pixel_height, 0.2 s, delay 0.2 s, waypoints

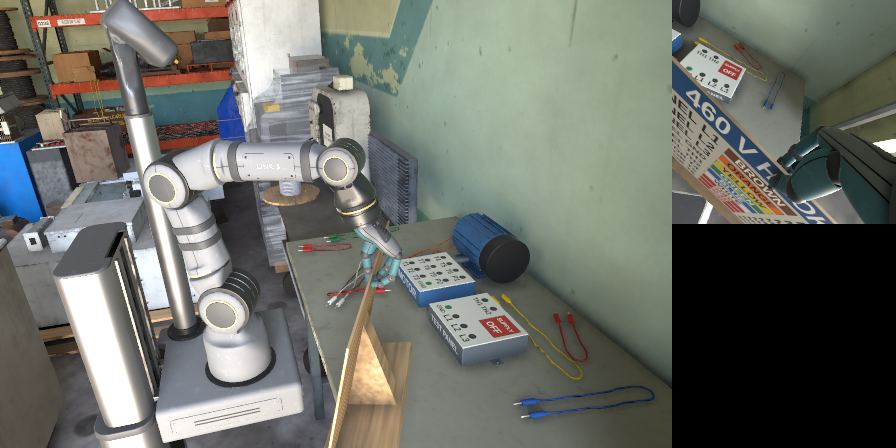R 39 422 705, -31 95 9, 92 32 -23, 0, tips 13 34 104, 18 44 105, 3 45 105. Base. Camera 764, -2 41 91, 100 6 0

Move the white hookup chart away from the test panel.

R379297345500548501501t505535477i498474484m501488493 B500500500
